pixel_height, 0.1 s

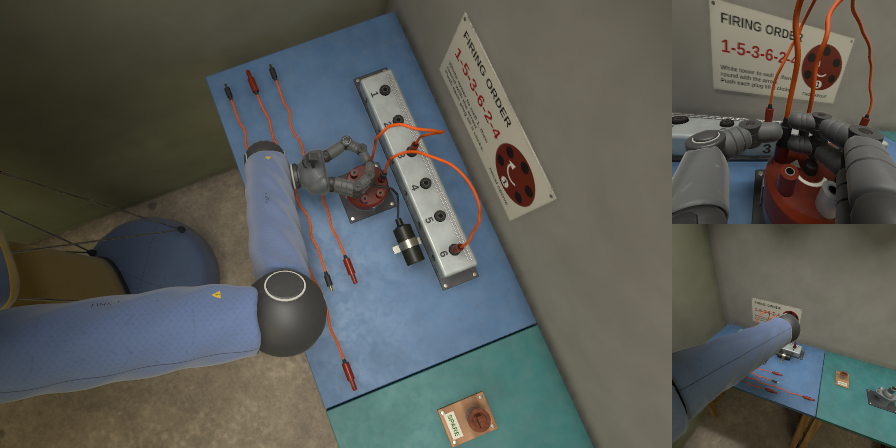R 87 999 328, 98 3 19, 19 -11 -98, 5, tips 0 -13 158, 15 14 160, -15 15 160. Base. Camera 1121, 0 98 18, 100 0 0

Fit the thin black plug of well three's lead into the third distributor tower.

R372162117500500500506t500492501i500506500m500505500 B500500500
